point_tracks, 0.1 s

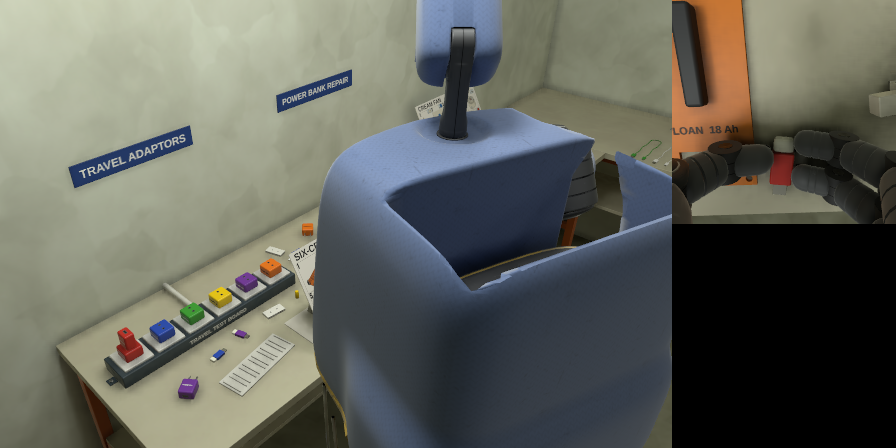R 559 -2 2096, 2 85 53, 76 -35 54, 14, tips 0 -20 159, 15 17 160, -15 17 161. Base. Camera 1134, -1 -84 -54
0: (493.2, 193.6, 2.032)
1: (486.0, 224.2, 2.086)
2: (491.9, 220.9, 2.105)
3: (0.000, -0.020, 0.159)
4: (0.015, 0.017, 0.160)
5: (-0.015, 0.017, 0.161)
base: (0.000, 0.000, 0.000)

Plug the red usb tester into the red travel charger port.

0: (493.2, 194.0, 2.032)
1: (487.3, 223.8, 2.091)
2: (490.7, 221.9, 2.101)
3: (0.000, -0.017, 0.156)
4: (0.015, 0.013, 0.157)
5: (-0.015, 0.013, 0.158)
